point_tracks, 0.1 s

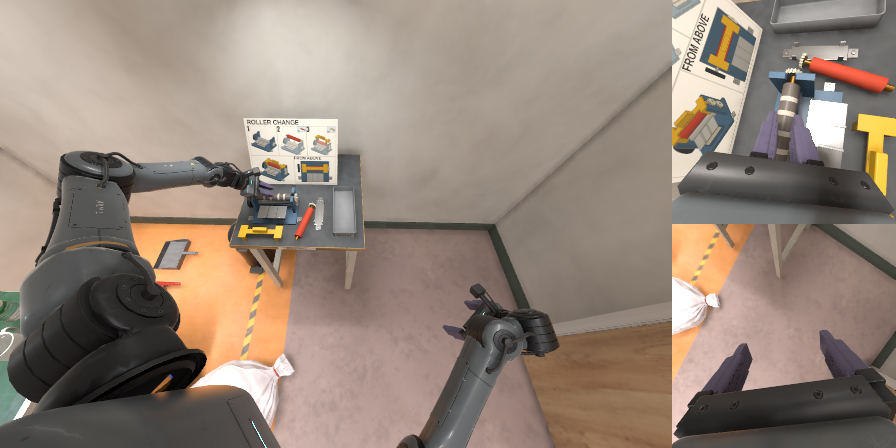R 361 272 652, -17 27 95, 76 -57 30, 94. L -278 -138 946, 56 16 81, 2 98 -21, 20. Base. Head 48 58. Camera 854, 0 -54 -84
0: (493.6, 322.6, 0.538)
1: (446.9, 330.5, 0.635)
2: (470.3, 303.3, 0.669)
10: (243.7, 181.6, 0.849)
11: (268.9, 195.0, 0.942)
12: (269.3, 185.9, 0.950)
base: (0.000, 0.000, 0.000)
head: (0.833, 1.006)

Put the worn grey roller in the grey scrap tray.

0: (493.7, 322.7, 0.538)
1: (446.9, 330.6, 0.635)
2: (470.3, 303.4, 0.669)
10: (240.9, 183.6, 0.859)
11: (266.1, 200.0, 0.947)
12: (267.4, 184.9, 0.961)
head: (0.831, 1.006)
